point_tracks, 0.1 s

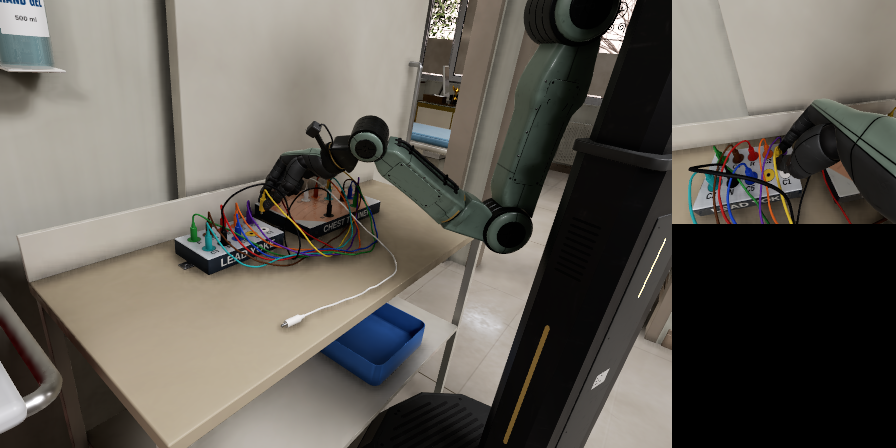R -150 -54 875, -65 75 9, -41 -45 79, 0, tips 18 44 149, 22 69 150, 8 54 76, -13 52 68. Base. Camera 424, 9 -91 -40
0: (301.7, 155.7, 0.864)
1: (267.4, 200.0, 0.867)
2: (264.9, 196.3, 0.882)
3: (0.018, 0.044, 0.149)
4: (0.022, 0.069, 0.150)
5: (0.008, 0.054, 0.076)
6: (-0.013, 0.052, 0.068)
base: (0.000, 0.000, 0.000)

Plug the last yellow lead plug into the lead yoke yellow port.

0: (298.9, 167.3, 0.870)
1: (262.6, 209.2, 0.874)
2: (260.8, 205.3, 0.891)
3: (0.021, 0.058, 0.145)
4: (0.023, 0.057, 0.146)
5: (0.008, 0.054, 0.077)
